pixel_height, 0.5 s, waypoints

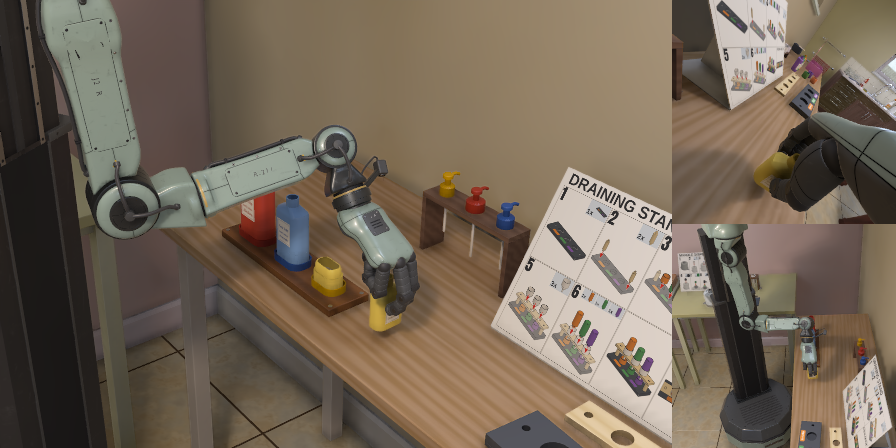R 98 907 1373, 0 100 0, 63 0 -78, 27, tips 20 33 148, 31 79 149, 9 79 149, -13 49 72. Base. Camera 983, 1 49 87, 100 -2 0

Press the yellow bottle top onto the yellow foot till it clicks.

R377273109500461500485t504538484i497481494m498480491r500502496
